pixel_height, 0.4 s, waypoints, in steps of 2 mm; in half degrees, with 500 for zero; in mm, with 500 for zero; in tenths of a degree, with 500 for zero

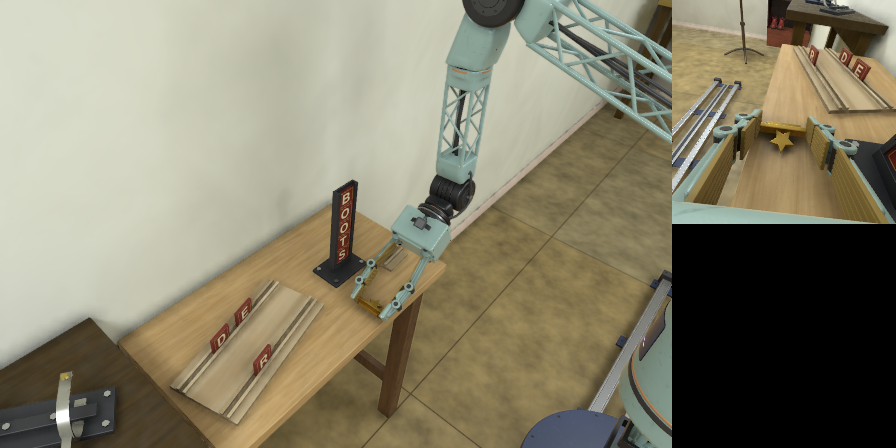R 128 912 795, -57 50 -65, -75 0 66, 72. Base. Camera 1679, 3 65 76, 100 -4 0

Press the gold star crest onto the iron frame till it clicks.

R373296391500500500489 B500500500
